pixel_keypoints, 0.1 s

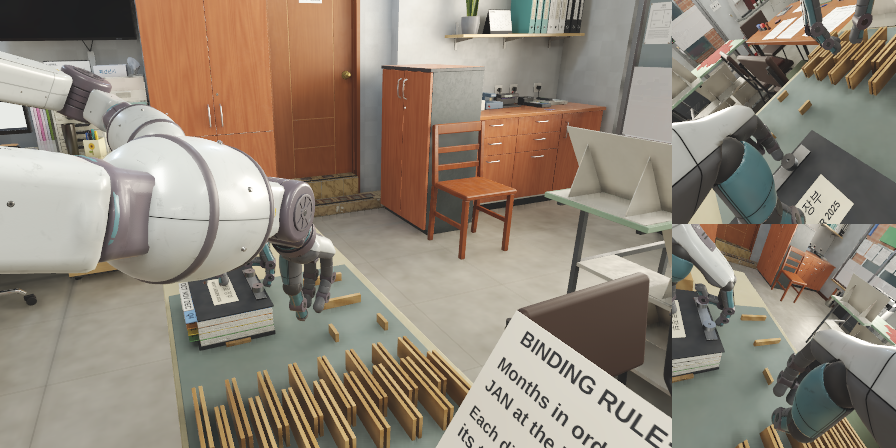R -49 138 832, -2 92 40, 46 -34 82, 14, tips 21 41 153, 33 75 154, 9 75 154. L -193 117 1041, -4 94 34, -100 -3 -3, 47, tips 21 -12 153, 22 -104 154, 9 -54 93. Base. Camera 1351, -2 -94 -34

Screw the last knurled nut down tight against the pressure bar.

R470524500i500500500m500500500 L410503488397582489425583488t500500500i500500500m500500499 B500500500
